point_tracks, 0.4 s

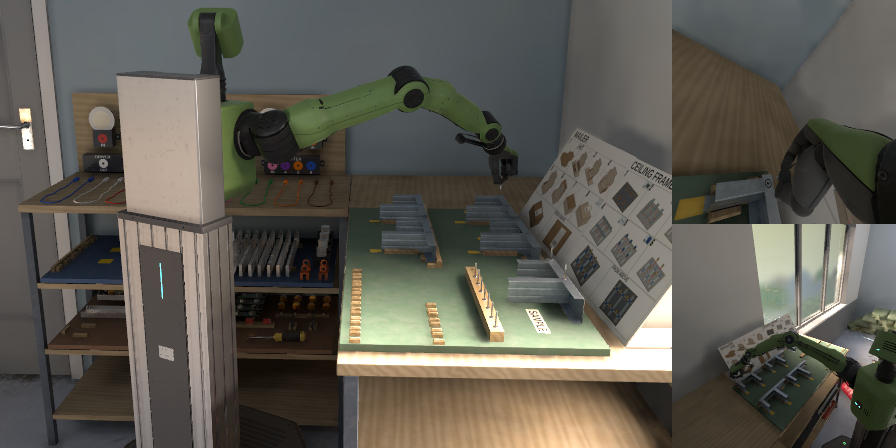R 475 -113 2113, 13 94 33, 61 -34 72, 0, tips 17 38 106, 19 52 108, 7 44 67, -10 41 60. Base. Camera 579, 0 -96 -28
0: (498.9, 142.7, 2.073)
1: (499.7, 184.6, 2.105)
2: (502.9, 182.5, 2.120)
3: (0.017, 0.038, 0.106)
4: (0.019, 0.052, 0.108)
5: (0.007, 0.044, 0.067)
6: (-0.010, 0.041, 0.060)
base: (0.000, 0.000, 0.000)

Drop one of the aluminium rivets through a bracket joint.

0: (498.4, 143.6, 2.074)
1: (499.3, 185.4, 2.106)
2: (502.5, 183.3, 2.120)
3: (0.018, 0.040, 0.106)
4: (0.020, 0.049, 0.106)
